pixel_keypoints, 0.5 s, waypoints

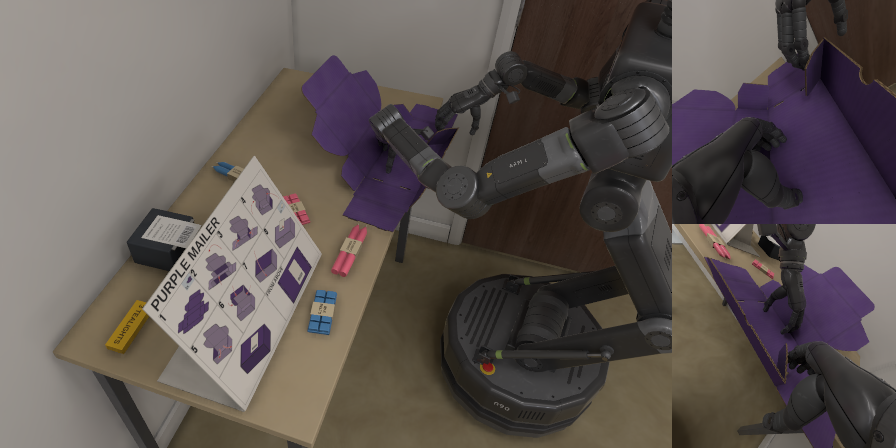R 350 -270 1571, -9 70 71, -99 0 -13, 80, tips 15 0 124, 20 97 125, 5 94 125, -13 94 122, -27 94 107. L 160 -185 1546, -2 69 72, -23 70 -68, 72, tips 12 -2 124, 21 -90 126, 4 -89 125, -12 -91 121, -28 -93 108. Base. Camera 1769, 1 -70 -71

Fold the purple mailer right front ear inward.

R621299512626352510596351513t500500500i502498500m500499500r500500500l499501500 L559359508553425508557398505t503498501i500499500m500500501r500500500l500500501 B500500500
